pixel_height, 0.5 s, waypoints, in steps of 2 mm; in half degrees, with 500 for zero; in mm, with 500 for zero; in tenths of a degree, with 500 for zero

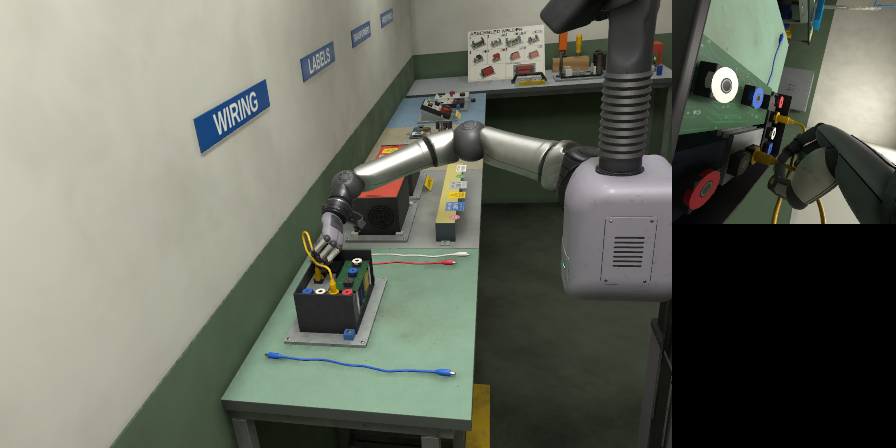R -113 556 1059, -70 67 -26, 28 -7 -96, 0, tips 14 30 91, 16 43 92, 5 37 53, -8 35 48. Base. Camera 1523, -5 40 91, 99 12 0

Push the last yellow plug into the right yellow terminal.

R314269479500500499501t503517489i504485488m500501499r500500500 B500500500
